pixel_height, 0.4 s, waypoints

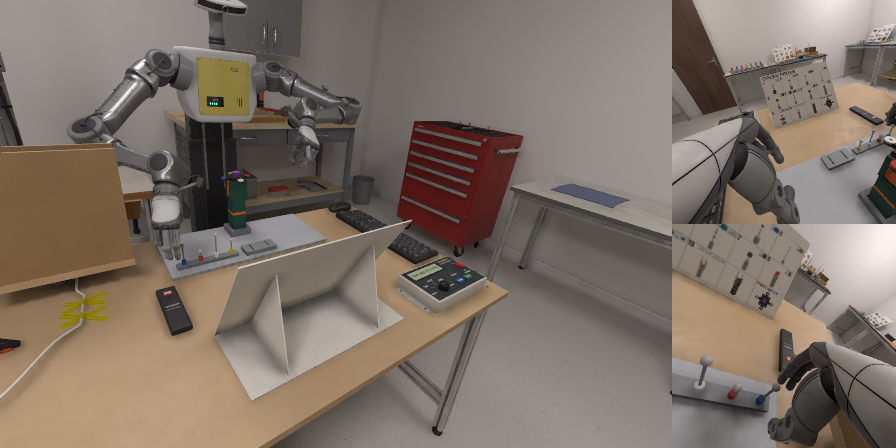R -403 485 800, 0 100 0, 29 0 -96, 47, tips 13 19 134, 26 82 136, 7 82 135, -11 44 71. L -111 312 1154, -32 91 -25, -60 0 80, 20, tips 15 -25 122, 17 -76 124, 7 -47 80, -11 -43 71. Base. Camera 557, 4 42 91, 100 -10 0

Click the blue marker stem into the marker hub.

R180252059500500500479t501509501i500488500m500488500r500500500 L296165245500500500501t500501500i500499499m500500499r500500499 B500500500
